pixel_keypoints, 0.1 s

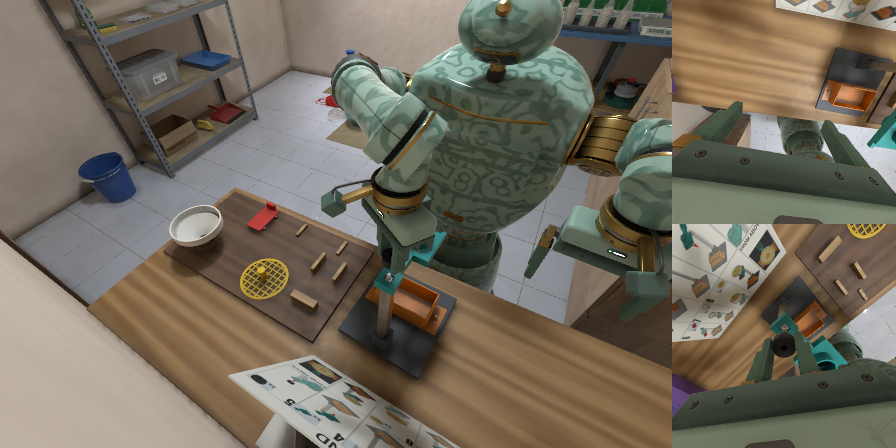R 85 51 501, 5 69 72, -42 -64 65, 29. L 342 92 459, 7 68 73, -80 -40 45, 110. Base. Camera 719, -7 -69 -72

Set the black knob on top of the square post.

R560465508561564512547537502 L787511500 B500500500
